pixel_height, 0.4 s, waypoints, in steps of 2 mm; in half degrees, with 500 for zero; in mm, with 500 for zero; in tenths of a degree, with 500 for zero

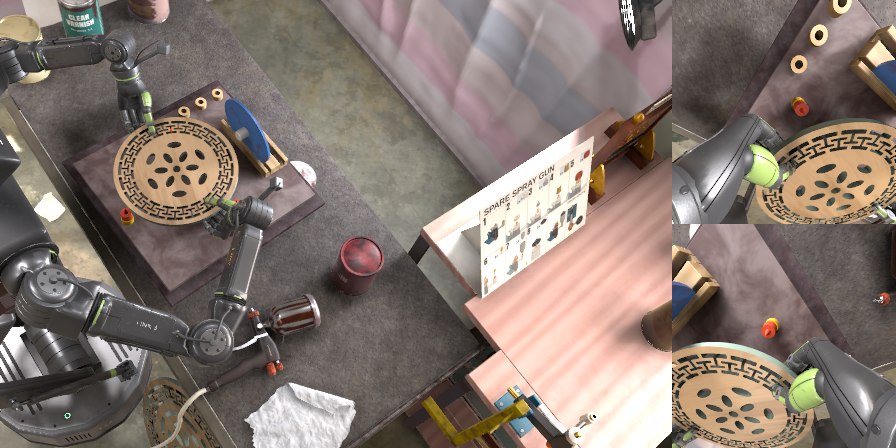R -56 1488 785, -74 37 56, 33 93 -18, 8, tips 14 31 124, 20 53 126, 4 54 125, -13 55 122, -28 60 109. L -219 1484 980, 40 41 -82, 13 -91 -39, 8, tips 14 -32 124, 18 -54 125, 3 -54 126, -13 -56 122, -30 -56 109. Base. Camera 2452, 15 88 45, 99 -17 0

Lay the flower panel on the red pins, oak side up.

R211206476496500502492t504533487i499480491m500493497r501495498l501499500 L153134477497499503492t505470487i501520491m501509496r501507497l501500500 B500500500
